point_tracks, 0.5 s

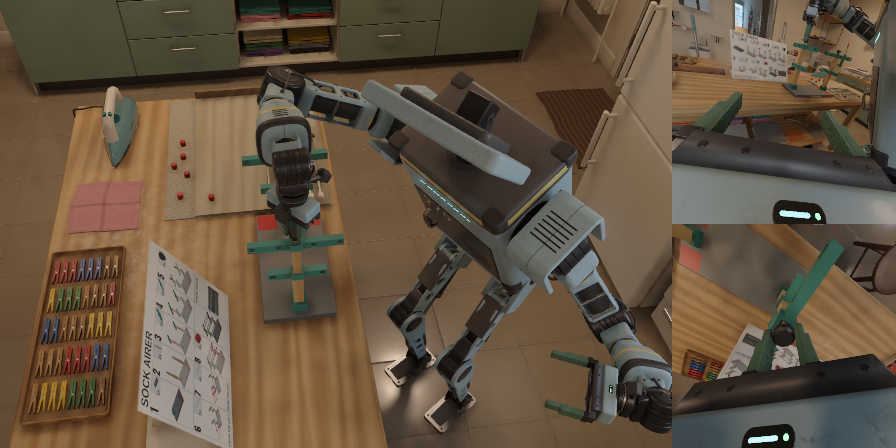R -92 22 1402, -2 65 76, 79 47 -39, 29. L 459 326 1313, -95 -25 20, 32 -71 63, 110. Base. Camera 1384, 2 -65 -76
0: (291.9, 196.0, 1.311)
1: (285.5, 227.6, 1.411)
2: (302.2, 237.9, 1.392)
10: (612.5, 395.6, 1.289)
11: (556.4, 352.1, 1.353)
12: (550.1, 405.8, 1.272)
base: (0.000, 0.000, 0.000)

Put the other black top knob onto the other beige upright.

0: (292.0, 197.3, 1.315)
1: (290.4, 231.6, 1.410)
2: (297.4, 236.0, 1.402)
10: (612.5, 395.6, 1.289)
11: (556.4, 352.2, 1.354)
12: (550.0, 405.9, 1.272)
